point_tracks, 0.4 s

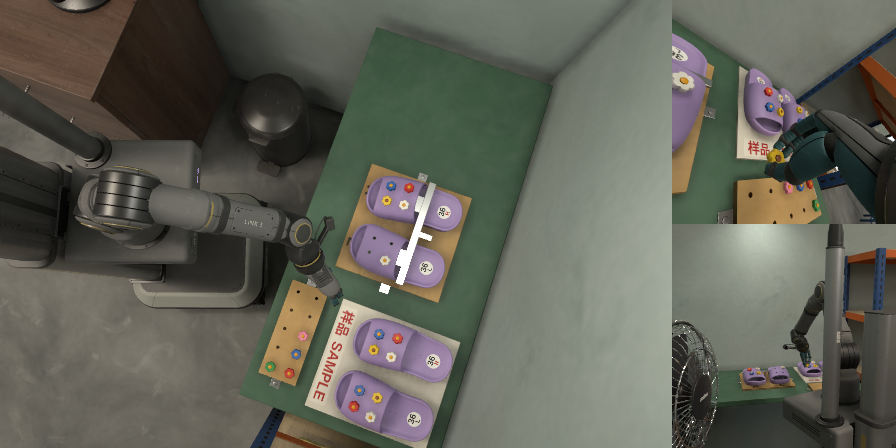R -11 145 1105, 4 30 95, 53 81 -27, 17, tips 13 23 105, 18 52 106, 3 52 105. Base. Camera 1236, 0 -15 -99
0: (327.1, 277.3, 0.990)
1: (325.9, 280.6, 1.110)
2: (334.4, 294.4, 1.100)
3: (0.013, 0.023, 0.105)
4: (0.018, 0.052, 0.106)
5: (0.003, 0.052, 0.105)
base: (0.000, 0.000, 0.000)

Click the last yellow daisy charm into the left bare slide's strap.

0: (364.5, 236.6, 1.005)
1: (363.5, 251.5, 1.120)
2: (370.6, 258.0, 1.112)
3: (0.014, 0.034, 0.102)
4: (0.017, 0.046, 0.104)
5: (0.004, 0.048, 0.104)
